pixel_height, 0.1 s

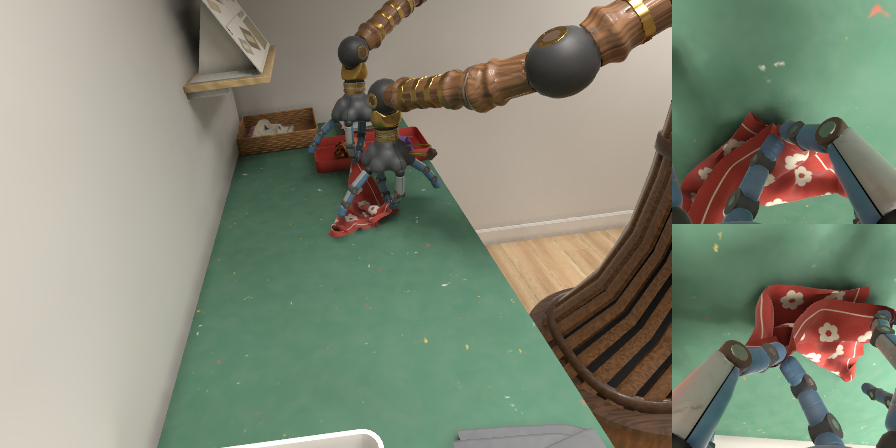R 7 519 1195, -5 99 -13, -35 -14 -93, 0, tips 0 -11 179, 141 0 160, -1 8 176, -140 0 160. L 86 591 1040, 1 100 -2, 38 -2 -92, 0, tips 0 8 177, 139 0 161, 0 -12 179, -140 0 160. Base. Camera 644, -5 52 85, 99 10 0

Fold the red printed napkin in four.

R358155128501499500501t500505497i500500500m500491495r501500500 L389199068502498501501t500495497i501500499m500509495r501500500 B500500500
